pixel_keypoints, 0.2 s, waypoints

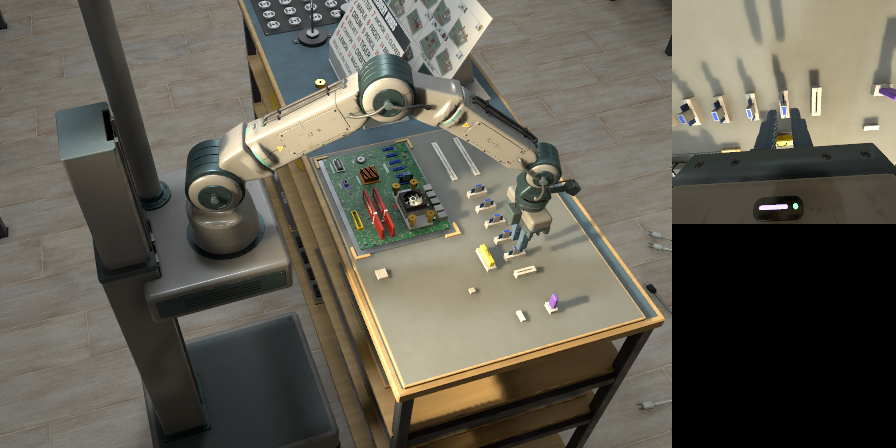R 399 34 1547, 0 66 75, 29 72 -63, 17. Base. Camera 1257, -1 -66 -75

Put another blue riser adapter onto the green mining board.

R692467502677514501685532501 B500500500
